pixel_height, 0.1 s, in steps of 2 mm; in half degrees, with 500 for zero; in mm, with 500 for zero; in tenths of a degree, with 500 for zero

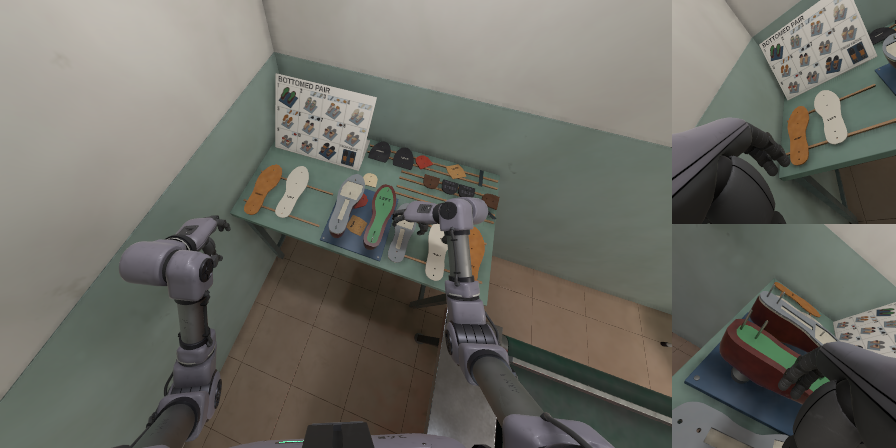R 252 729 301, 0 100 0, -89 0 46, 73, tips 15 3 124, 24 90 125, 5 91 125, -11 40 66, -27 37 59. L -319 595 199, 0 100 0, 4 0 -100, 71, tips 15 -4 124, 24 -90 126, 5 -90 126, -11 -40 66, -27 -38 60. Base. Camera 1652, 0 92 39, 100 0 0

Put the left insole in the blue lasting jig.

R405232438500496500501t500500500i500500500r500500500l500500500 L220242529500500500499t500500500i500500500m500500500r500500500l500500500
